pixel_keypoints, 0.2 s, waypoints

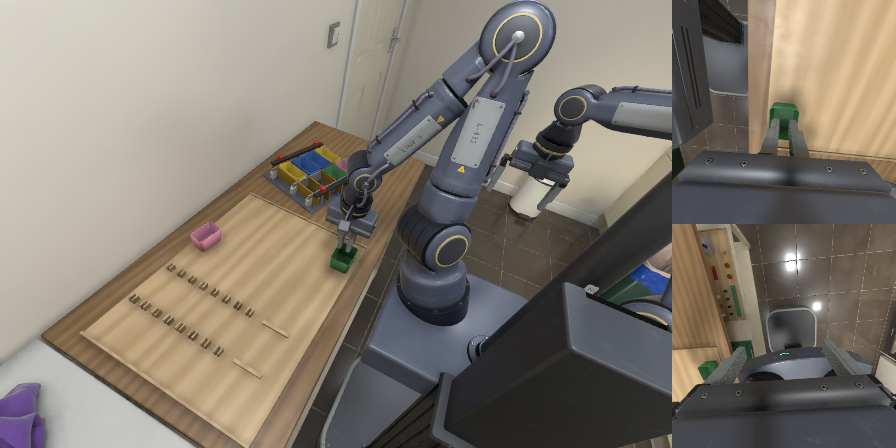R 432 -70 750, -15 70 70, 89 40 -21, 110. L 23 52 784, -15 70 70, -90 -39 20, 13. Base. Camera 695, 15 -70 -70

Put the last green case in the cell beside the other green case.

R708391500651440500705471500 L517479515 B500500500
